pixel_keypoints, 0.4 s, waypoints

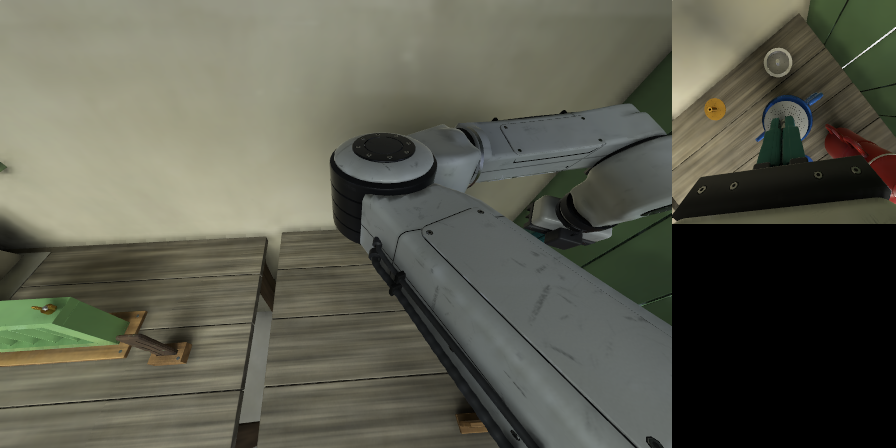R 405 28 472, 14 35 92, 91 32 -26, 6. Base. Head -10 50. Camera 653, 0 -64 -77

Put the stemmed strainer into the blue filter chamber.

R713516614670537587680541591 B500500500
